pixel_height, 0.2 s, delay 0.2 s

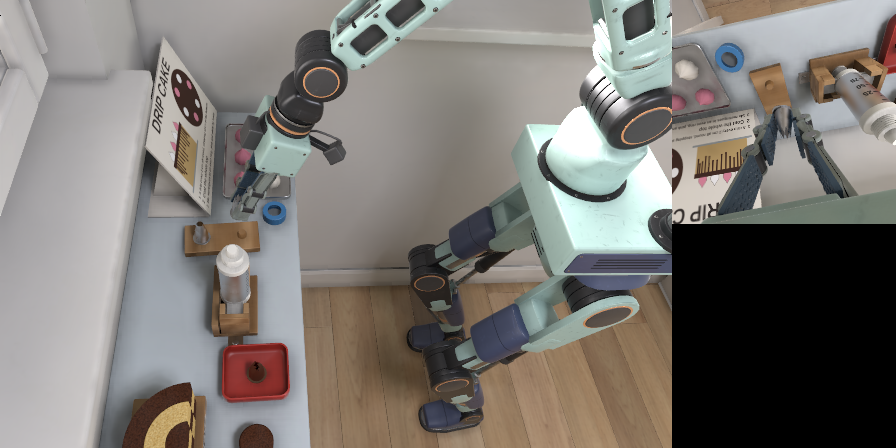R -75 683 536, -37 93 -6, 17 0 -99, 22. Camera 816, 9 80 59, 99 -11 0

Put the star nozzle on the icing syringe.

R236203205500489500495
